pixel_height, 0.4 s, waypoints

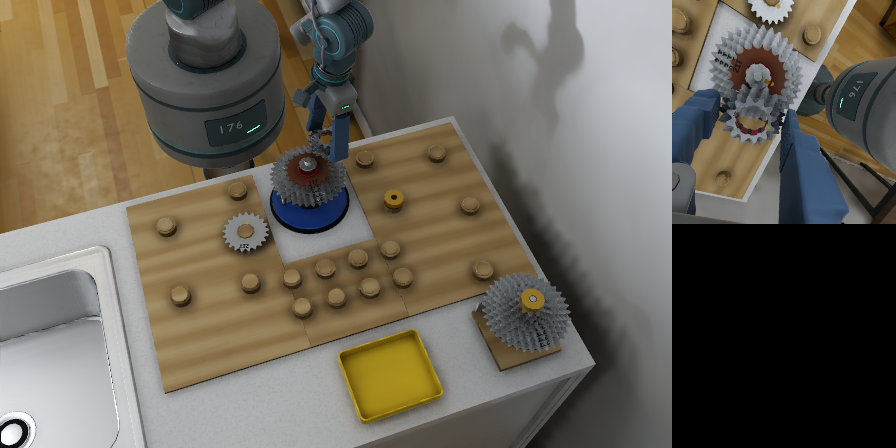R -33 996 872, -19 98 4, -49 -13 86, 73. Base. Camera 1160, 0 84 55, 100 0 0

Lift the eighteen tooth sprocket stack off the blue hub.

R373119083500502499495 B500500500
